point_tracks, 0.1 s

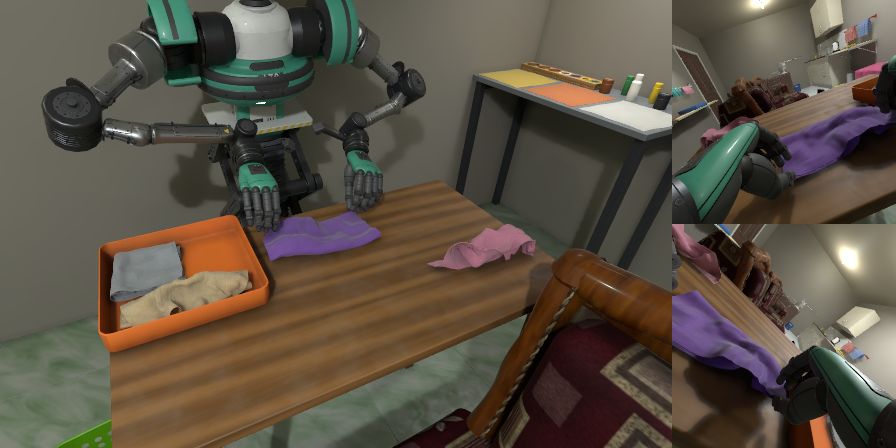R -145 1 882, 5 98 17, 42 13 -90, 15, tips 15 32 124, 21 62 125, 4 62 125, -13 62 121, -28 64 109. L 39 -45 970, -18 98 8, -43 -16 89, 13, tips 15 -34 124, 21 -63 125, 4 -60 125, -13 -61 122, -28 -63 109. Base. Camera 541, 1 -83 -56
0: (263.9, 167.7, 0.862)
1: (266.1, 222.3, 0.898)
2: (270.6, 224.5, 0.867)
3: (0.015, 0.032, 0.124)
4: (0.021, 0.062, 0.125)
5: (0.004, 0.062, 0.125)
6: (-0.013, 0.062, 0.121)
7: (-0.028, 0.064, 0.109)
10: (360.9, 154.1, 0.960)
11: (348.4, 203.3, 0.984)
12: (354.8, 204.9, 0.955)
13: (0.015, -0.034, 0.124)
14: (0.021, -0.063, 0.125)
15: (0.004, -0.060, 0.125)
16: (-0.013, -0.061, 0.122)
17: (-0.028, -0.063, 0.109)
base: (0.000, 0.000, 0.000)

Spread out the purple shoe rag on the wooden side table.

0: (259.9, 164.2, 0.865)
1: (262.6, 218.0, 0.908)
2: (268.0, 220.9, 0.869)
3: (0.015, 0.026, 0.124)
4: (0.021, 0.067, 0.125)
5: (0.004, 0.068, 0.125)
6: (-0.013, 0.067, 0.121)
7: (-0.028, 0.070, 0.109)
10: (360.0, 149.2, 0.962)
11: (347.0, 198.0, 0.995)
12: (355.4, 200.3, 0.957)
13: (0.015, -0.026, 0.124)
14: (0.021, -0.067, 0.125)
15: (0.004, -0.067, 0.125)
16: (-0.013, -0.068, 0.122)
17: (-0.028, -0.070, 0.109)
